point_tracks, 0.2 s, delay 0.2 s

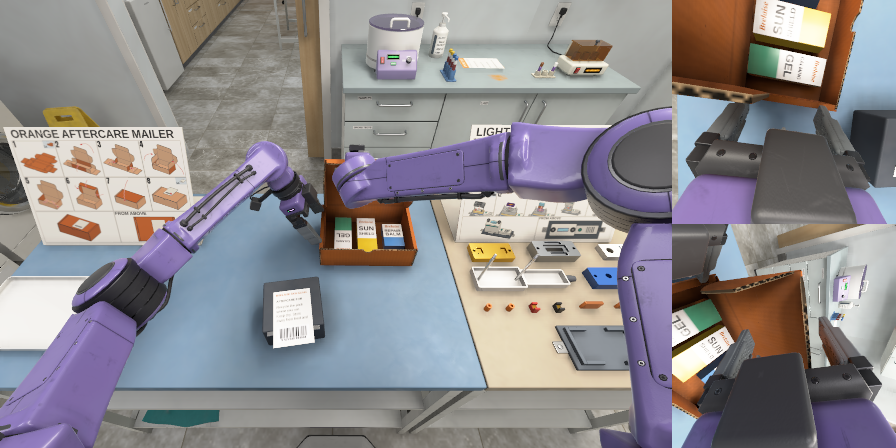R 45 -122 691, 2 -25 97, 1 -97 -25, 94. L -50 -1 737, 43 60 67, -2 75 -66, 94. Base. Head 0 49. Camera 629, 0 -66 -75
0: (356.3, 176.5, 0.575)
1: (353.1, 195.5, 0.705)
2: (354.5, 146.9, 0.677)
10: (289.8, 190.2, 0.656)
11: (313.5, 240.2, 0.700)
12: (316.5, 206.3, 0.774)
base: (0.000, 0.000, 0.000)
head: (0.001, 0.849)

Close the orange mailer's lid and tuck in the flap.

0: (356.9, 157.8, 0.574)
1: (353.3, 197.8, 0.687)
2: (353.8, 151.0, 0.699)
10: (291.5, 194.0, 0.666)
11: (313.7, 243.5, 0.709)
12: (316.9, 209.8, 0.785)
